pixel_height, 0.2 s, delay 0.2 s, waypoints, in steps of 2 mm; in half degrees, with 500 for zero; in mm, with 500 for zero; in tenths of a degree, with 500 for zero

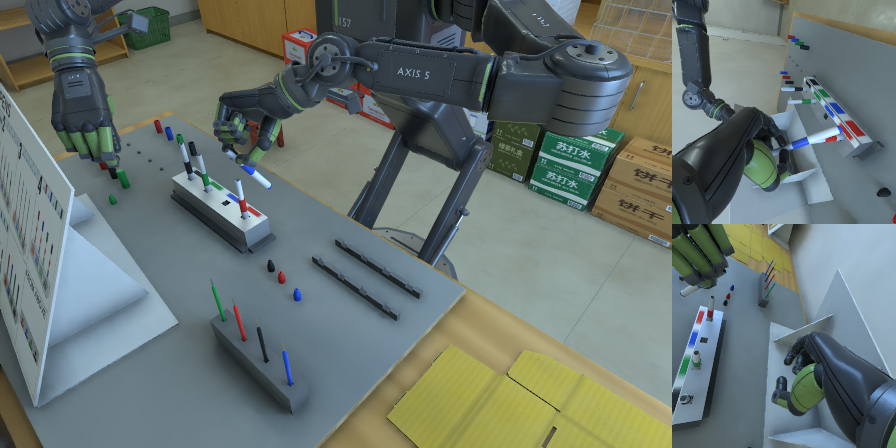R -357 376 592, 1 100 0, 32 0 -95, 9, tips 18 30 106, 18 65 107, 6 43 74, -10 40 66, -22 39 60. L -171 373 571, -50 73 -46, 71 4 -71, 0, tips 17 -36 106, 19 -53 108, 7 -45 63, -10 -43 56, -22 -42 51. Base. Camera 1361, -2 66 75, 100 3 0

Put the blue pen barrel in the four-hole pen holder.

R116160492500502500501t500500500i500500500m500500500r500500499l501500500 L209149496464501540501t501495498i501506497m500501500r500500500l500500500 B501499500
